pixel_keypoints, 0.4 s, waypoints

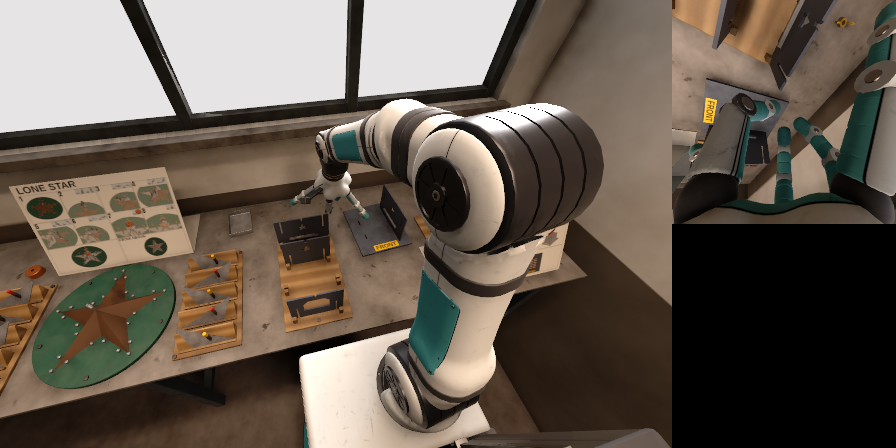R -13 -71 789, -4 41 91, 19 -89 41, 26, tips 0 -21 147, 113 -36 129, 12 17 147, -12 17 147, -112 -36 130. Base. Camera 750, 0 -65 -76

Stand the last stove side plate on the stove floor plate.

R454430507468478485467465490t500500500i501499499m500500500r500500500l498499498 B500500500
